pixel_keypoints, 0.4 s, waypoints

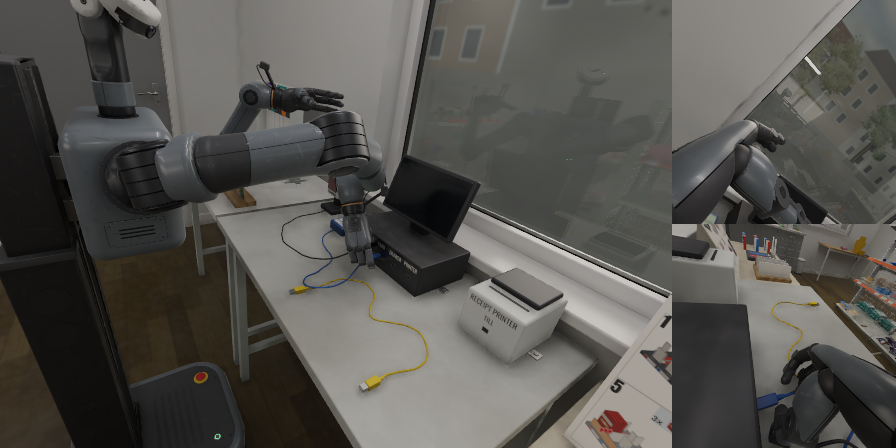R 91 101 902, 25 78 57, -10 60 -79, 15, tips 17 23 108, 26 67 109, 6 44 74, -13 41 66. L -26 -349 938, 78 41 -48, -62 35 -71, 96, tips 17 13 122, 29 -106 123, 6 -107 125, -18 -107 121. Base. Camera 1316, 9 -89 -44

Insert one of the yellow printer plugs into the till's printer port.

R519491490529539485529548491t500501500i500500500m500500501r500500501 L460303500 B500500500
